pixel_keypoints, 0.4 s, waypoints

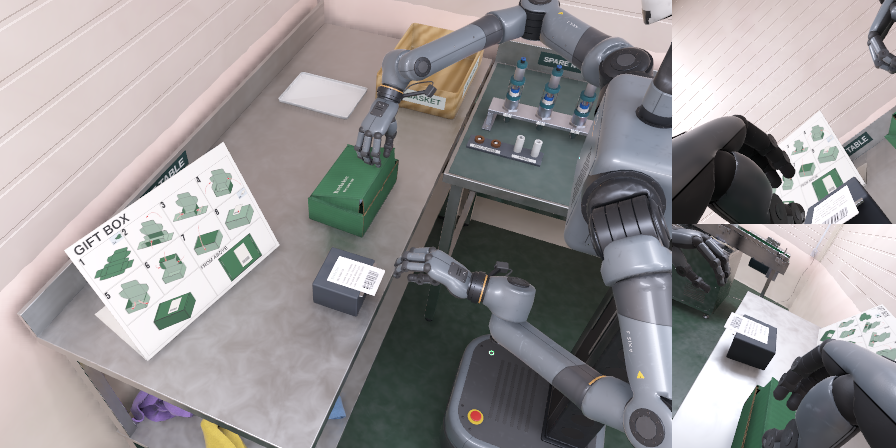R 111 -166 1385, 5 78 62, -63 51 -59, 30, tips 17 24 123, 26 70 125, 6 70 125, -15 71 121. L 154 99 1195, -72 20 66, 58 70 42, 26, tips 17 -26 124, 25 -68 125, 6 -68 125, -14 -68 121. Base. Camera 1099, 0 -67 -74

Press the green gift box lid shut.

R540345533542393542533412539t500500500i500500500m500500500r500500500 L619555500576578500565557500t500500500i500500500m500500500r500500500 B500500500
